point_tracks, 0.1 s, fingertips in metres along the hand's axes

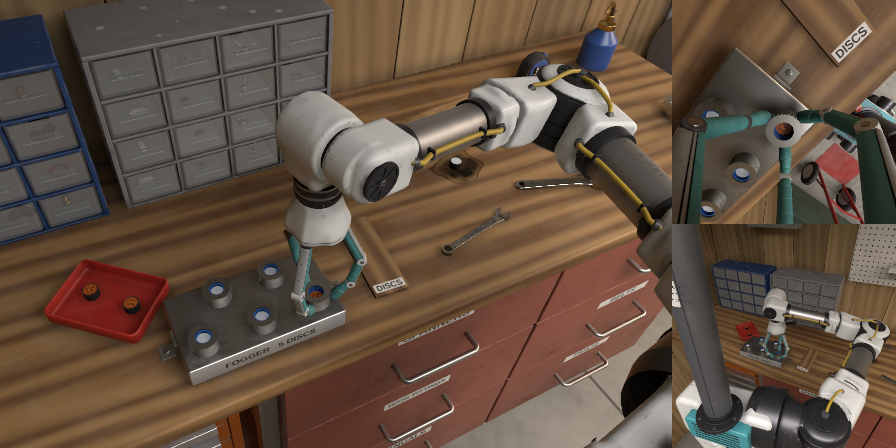R -29 104 831, -3 70 72, 61 58 -54, 35, tips 0 -24 199, 20 12 199, -20 14 199. Camera 725, 4 -69 -72
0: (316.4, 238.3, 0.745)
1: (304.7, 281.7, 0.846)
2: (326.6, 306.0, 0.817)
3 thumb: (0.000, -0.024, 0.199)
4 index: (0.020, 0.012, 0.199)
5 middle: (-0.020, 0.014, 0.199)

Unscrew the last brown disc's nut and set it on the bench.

0: (316.7, 237.4, 0.743)
1: (302.1, 289.2, 0.833)
2: (328.3, 296.4, 0.826)
3 thumb: (0.000, -0.007, 0.194)
4 index: (-0.002, -0.001, 0.191)
5 middle: (0.003, 0.000, 0.191)
